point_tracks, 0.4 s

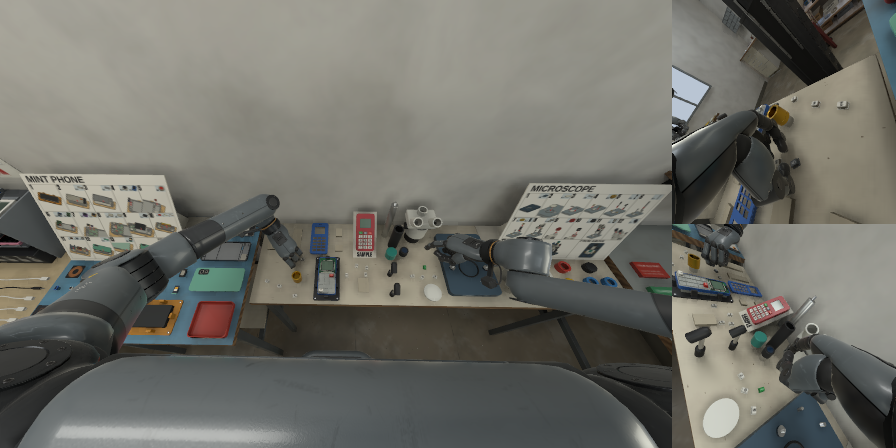R 333 112 679, -1 57 82, -55 -69 47, 0, tips 36 77 94, 30 110 121, 6 40 65, -13 37 60. L -159 120 808, 19 46 86, -61 -63 48, 5, tips 17 -31 108, 25 -61 109, 6 -43 75, -13 -40 66. Base. Camera 757, 0 -56 -83
0: (464.2, 239.9, 0.580)
1: (447.5, 262.5, 0.674)
2: (442.4, 257.4, 0.684)
3: (0.036, 0.077, 0.094)
4: (0.030, 0.110, 0.121)
5: (0.006, 0.040, 0.065)
6: (-0.013, 0.037, 0.060)
10: (277.1, 243.4, 0.704)
11: (289.2, 253.8, 0.813)
12: (292.8, 258.7, 0.802)
13: (0.017, -0.031, 0.108)
14: (0.025, -0.061, 0.109)
15: (0.006, -0.043, 0.075)
16: (-0.013, -0.040, 0.066)
base: (0.000, 0.000, 0.000)

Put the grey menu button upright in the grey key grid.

0: (464.2, 239.9, 0.580)
1: (447.5, 262.5, 0.674)
2: (442.3, 257.4, 0.683)
3: (0.036, 0.078, 0.094)
4: (0.029, 0.110, 0.120)
5: (0.006, 0.040, 0.064)
10: (277.6, 244.1, 0.707)
11: (289.4, 254.3, 0.817)
12: (293.0, 259.2, 0.805)
14: (0.025, -0.062, 0.109)
15: (0.006, -0.044, 0.074)
